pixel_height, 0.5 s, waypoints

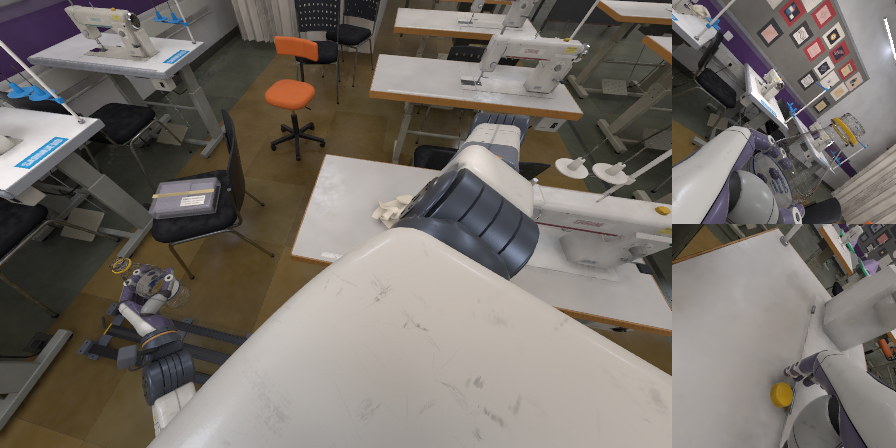R 580 692 514, -5 98 -17, 97 0 -25, 96, tips 15 -12 123, 21 104 125, 4 107 125, -13 107 121, -28 104 102. L -413 498 188, 5 0 100, 100 3 -5, 35, tips 16 -23 123, 22 -75 125, 4 -71 122, -12 -73 120, -27 -95 107. Base. Head -51 57. Camera 715, 0 84 54, 100 0 0

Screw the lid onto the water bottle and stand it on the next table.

R479208017500500500475t500518502i500488500m500486500r500486500l500491505 L157271217500500500485t500479495i499511499m500504498r500503499l500499499 B500500500
